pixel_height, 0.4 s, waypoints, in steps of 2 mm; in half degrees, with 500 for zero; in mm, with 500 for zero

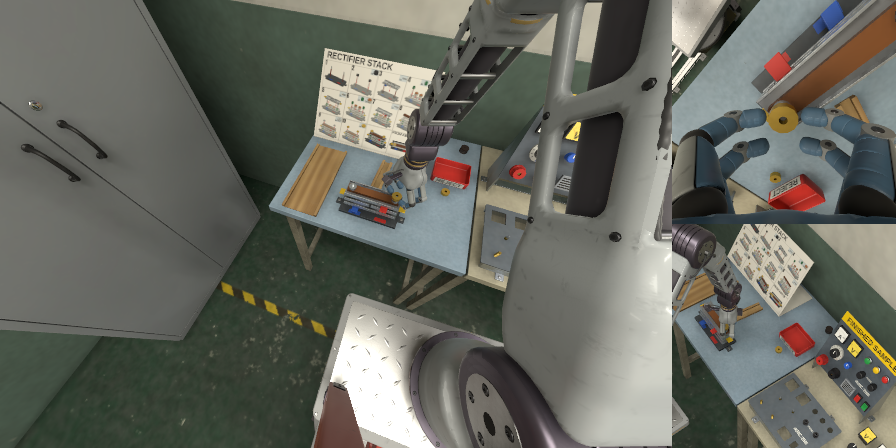R 199 585 419, 0 100 1, -50 -1 87, 34, tips 18 -25 131, 18 25 130, -18 25 131, -18 -24 130. Camera 1502, 0 88 48, 100 0 0

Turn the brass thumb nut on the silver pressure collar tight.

R395193458500393499501t500499500i500500500m500500500r500500500
